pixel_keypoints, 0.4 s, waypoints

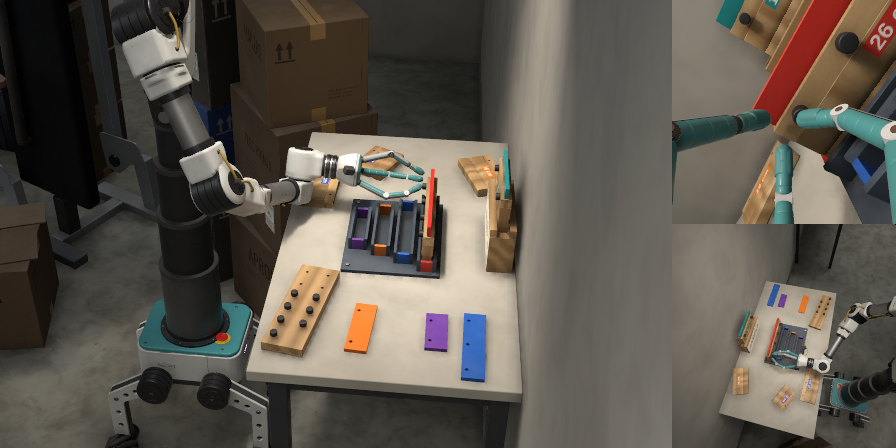R 203 -110 2410, 99 14 -4, -9 81 58, 25, tips 0 -19 200, 16 9 199, -17 10 200. Base. Camera 1381, 0 -82 -57

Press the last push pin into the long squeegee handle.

R542422499591418498588445500t500500500i501501501m500500500 B500500500
